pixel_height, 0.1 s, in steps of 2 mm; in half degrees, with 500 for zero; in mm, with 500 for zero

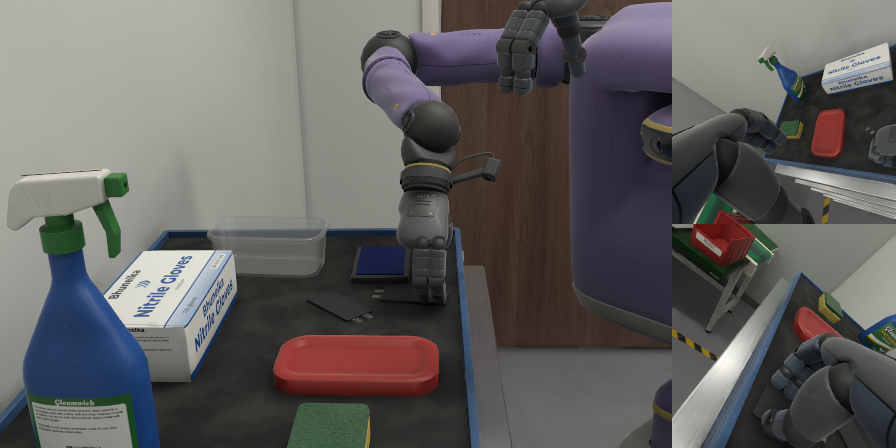R 101 413 912, 1 100 1, -27 1 -96, 22, tips 17 21 105, 26 59 106, 7 59 106. L 211 143 832, 0 100 0, 78 0 63, 83, tips 17 11 104, 26 -92 107, 7 -92 107. Camera 1391, -2 34 94, 100 5 0

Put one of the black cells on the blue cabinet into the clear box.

R427267501500500496485t501509498i500494498m500498499 L547072624500500500500
